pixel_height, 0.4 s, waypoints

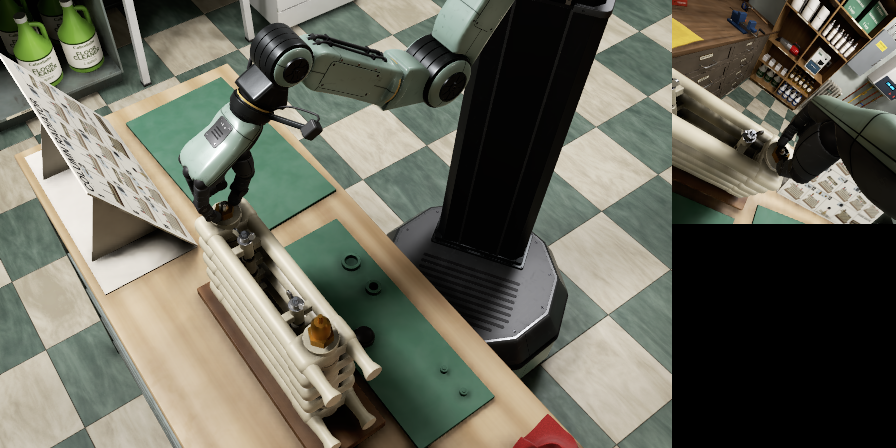R -175 867 700, -4 100 -2, -83 -4 -55, 11, tips 9 34 148, 24 74 149, 8 54 76, -14 52 67. Base. Camera 1126, 0 79 61, 100 0 0

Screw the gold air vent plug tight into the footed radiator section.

R230208281501507498505t504496500i498505501m500499506r500498505 B500500500
